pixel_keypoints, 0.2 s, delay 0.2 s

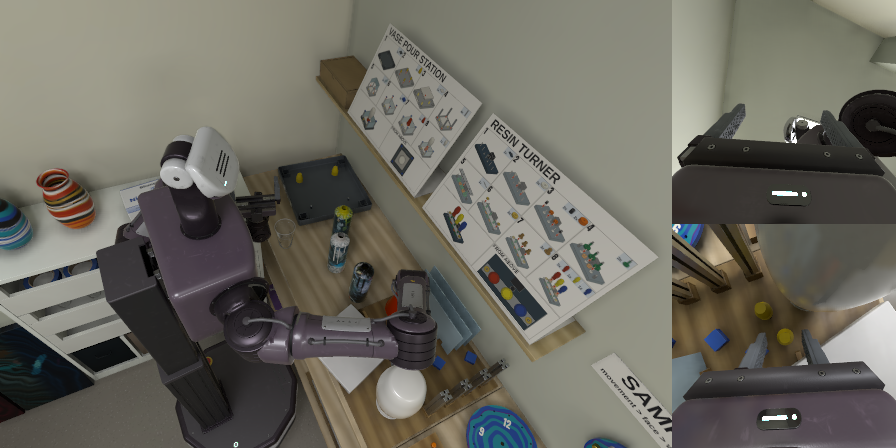R 200 409 1114, 0 89 45, -98 9 -19, 50. L -225 -112 1023, 9 -62 -78, -98 9 -19, 110. Base. Camera 1174, 9 -62 -78

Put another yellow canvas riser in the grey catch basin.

R568657502577700502555706502 L420480500 B500500500
